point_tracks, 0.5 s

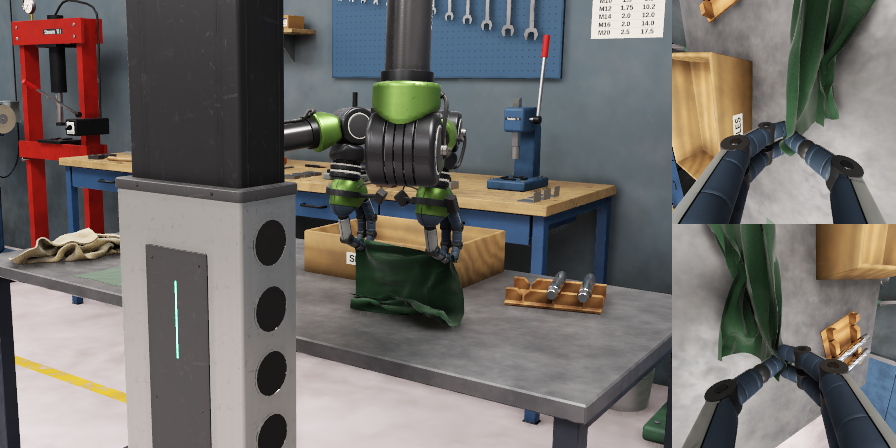R 208 55 1569, 28 80 52, 53 -58 61, 0, tips 0 -9 145, 12 2 147, -12 2 146. L 54 35 1684, 28 80 53, -53 59 -61, 0, tips 0 9 145, 12 0 146, -12 -1 146. Base. Camera 458, 0 -99 -17
0: (432.4, 199.8, 1.506)
1: (444.3, 255.9, 1.563)
2: (449.2, 249.4, 1.575)
3: (0.000, -0.009, 0.145)
4: (0.012, 0.002, 0.147)
5: (-0.012, 0.002, 0.146)
10: (345.7, 191.1, 1.621)
11: (359.6, 243.5, 1.678)
12: (364.7, 237.4, 1.690)
13: (0.000, 0.009, 0.145)
14: (0.012, 0.000, 0.146)
15: (-0.012, -0.001, 0.146)
base: (0.000, 0.000, 0.000)

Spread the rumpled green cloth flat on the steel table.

0: (425.2, 158.1, 1.469)
1: (443.8, 208.4, 1.542)
2: (448.0, 200.4, 1.552)
3: (0.000, 0.010, 0.135)
4: (0.012, -0.015, 0.138)
5: (-0.012, -0.011, 0.139)
10: (335.5, 152.3, 1.582)
11: (356.9, 199.2, 1.655)
12: (361.4, 191.6, 1.665)
13: (0.000, -0.011, 0.134)
14: (0.012, 0.015, 0.138)
15: (-0.012, 0.015, 0.138)
